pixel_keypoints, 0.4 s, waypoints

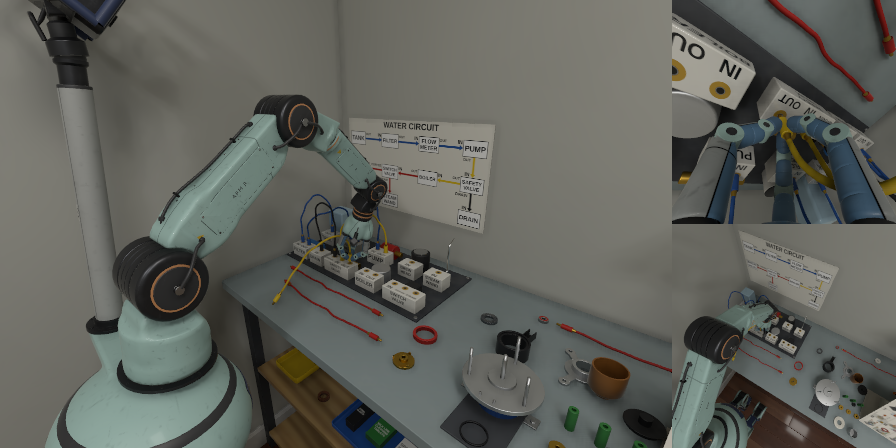R 47 100 1118, -20 82 54, -72 -49 49, 7, tips 0 -11 145, 11 6 145, -10 5 145. Base. Camera 590, -5 -93 -38

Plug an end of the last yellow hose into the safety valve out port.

R522501502518552500509543504t500519488i474485480m525486481 B500500500
